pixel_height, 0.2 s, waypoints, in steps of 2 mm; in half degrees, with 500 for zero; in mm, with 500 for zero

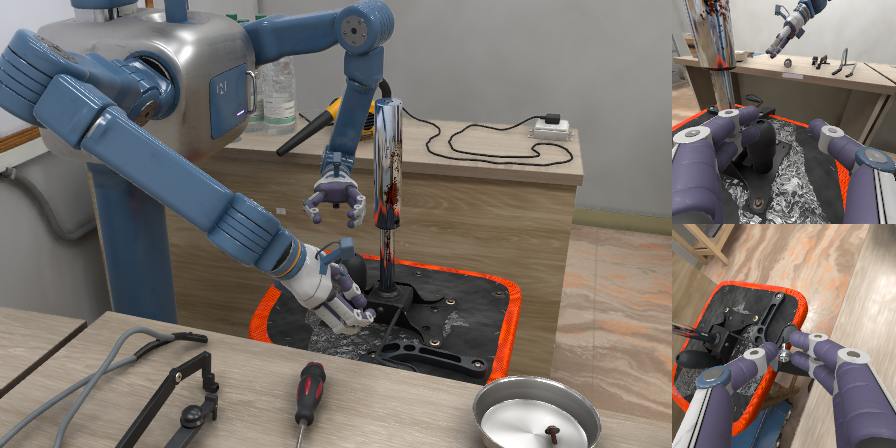R 25 532 851, 62 71 33, 11 34 -93, 11, tips 0 -15 145, 12 13 146, -12 14 146. L -12 566 1247, -3 14 -99, -100 0 3, 50, tips 0 34 145, 12 -33 147, -12 -33 147. Camera 1364, -1 42 91, 100 2 0

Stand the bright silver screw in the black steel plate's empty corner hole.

R348293411523517532497t500502499i500501500m500497499 L334217399501499500501t500500500i500500500m500500500
